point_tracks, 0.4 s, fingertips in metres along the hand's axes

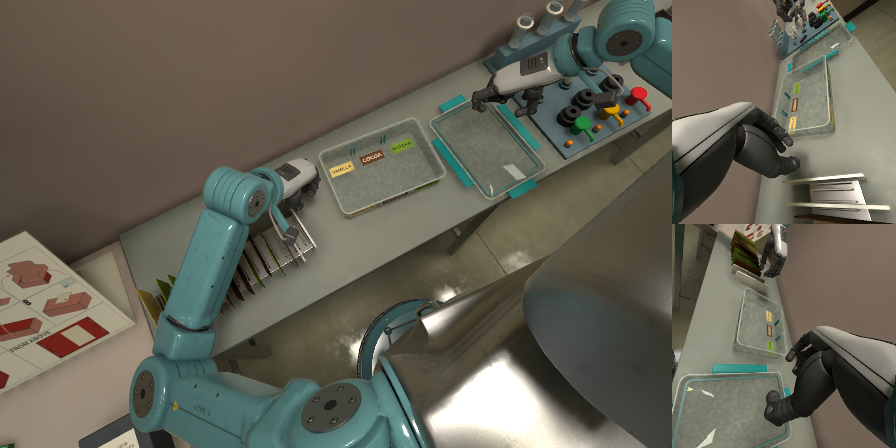R 312 -213 723, 5 33 94, -98 -14 10, 34, tips 15 13 113, 15 80 113, 6 44 74. L -62 -52 735, 4 33 94, -53 80 -26, 18, tips 15 -30 125, 21 -63 126, 4 -63 125. Base. Camera 786, -5 -33 -94
0: (524.6, 66.4, 0.610)
1: (512.7, 113.2, 0.720)
2: (483.4, 110.0, 0.726)
3 thumb: (0.015, 0.013, 0.113)
4 index: (0.015, 0.080, 0.113)
5 middle: (0.006, 0.044, 0.074)
10: (294.2, 167.3, 0.622)
11: (297.8, 204.1, 0.730)
12: (308.6, 188.8, 0.740)
13 thumb: (0.015, -0.030, 0.125)
14 index: (0.021, -0.063, 0.126)
15 middle: (0.004, -0.063, 0.125)
base: (0.000, 0.000, 0.000)

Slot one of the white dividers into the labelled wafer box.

0: (522.5, 69.0, 0.621)
1: (510.6, 110.2, 0.735)
2: (482.6, 116.3, 0.734)
3 thumb: (0.015, 0.012, 0.112)
4 index: (0.015, 0.082, 0.113)
5 middle: (0.006, 0.044, 0.075)
10: (287.1, 182.7, 0.643)
11: (290.3, 213.2, 0.753)
12: (303.6, 204.0, 0.759)
13 thumb: (0.015, -0.034, 0.123)
14 index: (0.021, -0.058, 0.125)
15 middle: (0.004, -0.061, 0.124)
